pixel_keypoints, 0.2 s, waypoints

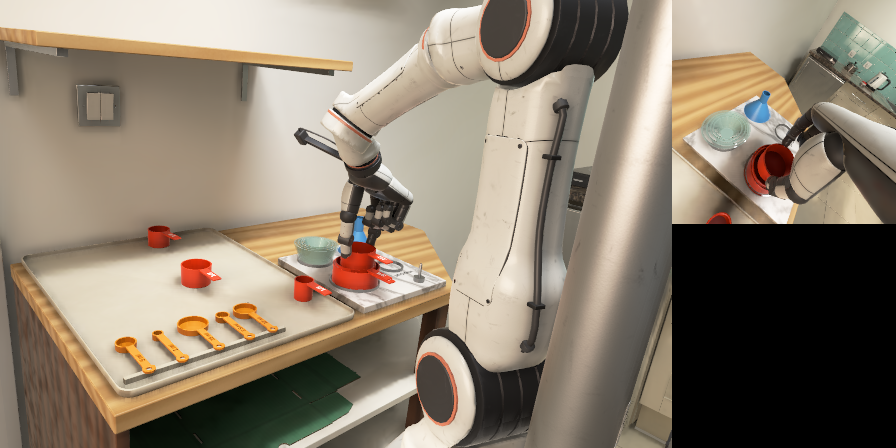R 48 38 1047, -17 92 36, 60 -20 77, 41, tips 22 23 177, 21 109 178, 9 63 92, -14 61 82, -31 59 74. Base. Camera 1328, 9 -95 -30

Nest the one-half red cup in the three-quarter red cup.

R533454503515541509528533498t500506499i500493499m500500500r500500500l500500500
